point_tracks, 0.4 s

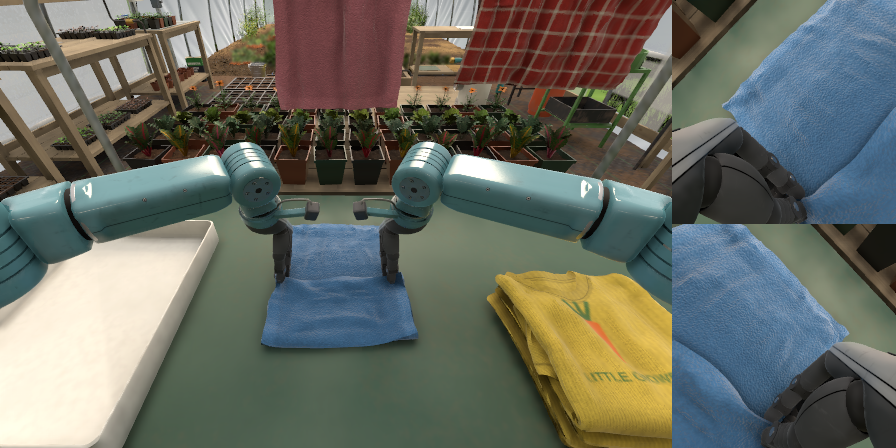R 102 93 543, 0 97 26, 0 -26 97, 1, tips 14 37 125, 21 53 126, 3 53 126. L -103 93 544, 0 97 26, 0 26 -97, 0, tips 15 -38 125, 22 -52 126, 6 -49 125. Base. Head 0 40. Camera 449, 0 -77 -64
0: (392.2, 210.3, 0.511)
1: (389.8, 274.5, 0.532)
2: (387.7, 269.7, 0.553)
3: (0.014, 0.037, 0.125)
4: (0.021, 0.053, 0.126)
5: (0.003, 0.053, 0.126)
10: (277.8, 210.4, 0.512)
11: (280.0, 274.3, 0.534)
12: (281.9, 269.8, 0.553)
13: (0.015, -0.038, 0.125)
14: (0.022, -0.052, 0.126)
15: (0.006, -0.049, 0.125)
base: (0.000, 0.000, 0.000)
head: (0.000, 0.699)

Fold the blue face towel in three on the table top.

0: (392.8, 202.1, 0.506)
1: (391.2, 269.6, 0.520)
2: (386.4, 258.0, 0.567)
3: (0.015, 0.024, 0.124)
4: (0.021, 0.069, 0.125)
5: (0.005, 0.069, 0.125)
10: (277.2, 202.2, 0.507)
11: (278.6, 269.5, 0.521)
12: (283.2, 258.0, 0.568)
13: (0.015, -0.025, 0.124)
14: (0.021, -0.070, 0.125)
15: (0.004, -0.068, 0.125)
